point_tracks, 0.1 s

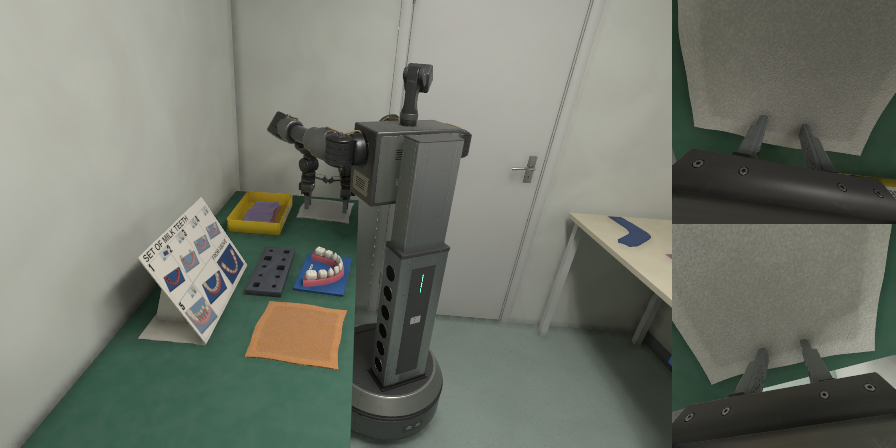R 46 -76 1966, -5 90 43, 15 -42 90, 45. L -141 -97 1988, -5 90 43, -15 41 -90, 45. Base. Camera 1588, 6 -90 -43
0: (345.9, 184.9, 1.914)
1: (343.4, 210.3, 1.937)
2: (345.2, 205.3, 1.995)
10: (307.4, 180.9, 1.936)
11: (305.5, 206.1, 1.958)
12: (308.3, 201.3, 2.017)
base: (0.000, 0.000, 0.000)

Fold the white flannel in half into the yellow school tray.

0: (345.7, 186.4, 1.917)
1: (343.2, 211.7, 1.939)
2: (344.9, 206.6, 1.998)
10: (307.3, 182.3, 1.940)
11: (305.4, 207.4, 1.962)
12: (308.2, 202.5, 2.020)
